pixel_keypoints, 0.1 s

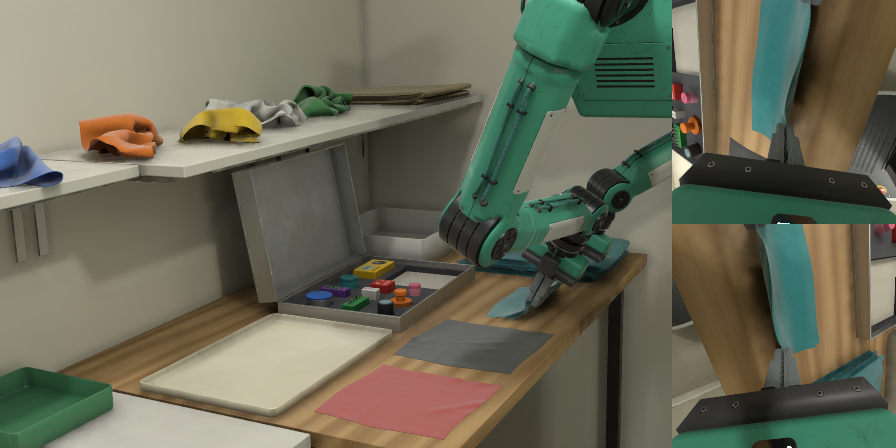R 467 110 1964, -38 85 36, -78 -51 37, 2. L 383 144 1829, -32 81 49, 78 52 -35, 2. Base. Camera 585, -4 -98 -21

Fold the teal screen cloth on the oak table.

R760513496733588497727582496 L732545496706621498700613496 B500500500
